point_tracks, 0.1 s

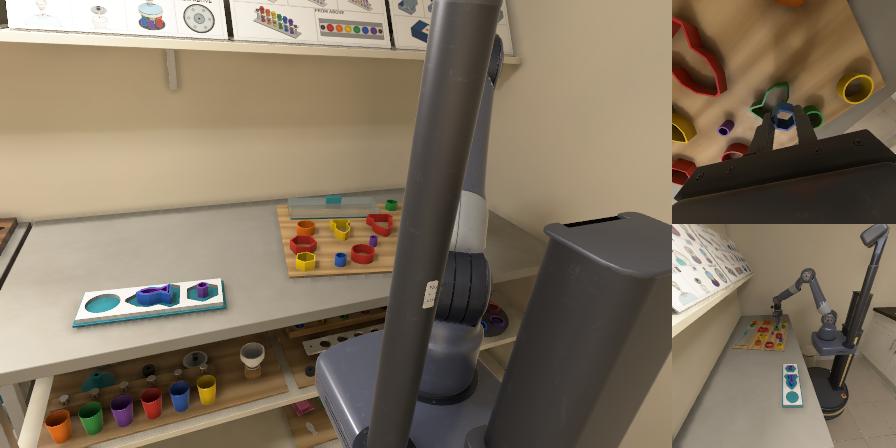R 232 8 1121, -7 89 44, 97 15 -16, 29. Base. Camera 558, 7 -90 -44
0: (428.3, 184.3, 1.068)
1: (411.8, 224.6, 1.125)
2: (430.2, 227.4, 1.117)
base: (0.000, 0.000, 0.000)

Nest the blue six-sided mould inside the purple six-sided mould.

0: (406.7, 187.1, 1.040)
1: (392.3, 229.2, 1.092)
2: (407.9, 230.4, 1.092)
